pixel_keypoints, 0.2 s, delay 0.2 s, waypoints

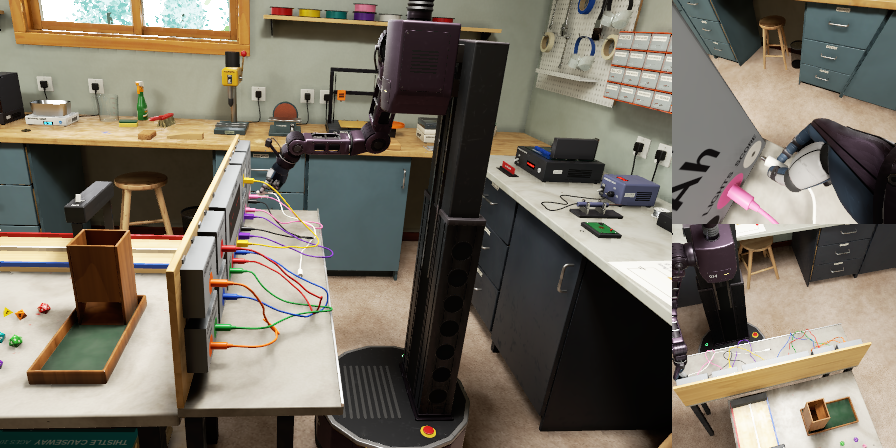R -247 -111 1653, -50 85 -18, -20 9 98, 1, tips 17 31 104, 13 52 105, 6 37 55, -9 36 48, -18 34 44. Base. Camera 611, 6 -93 -38

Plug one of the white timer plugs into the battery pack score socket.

R442405499423449502423449496t499506498i501493498m500500500r500500500l500500500 B500499500
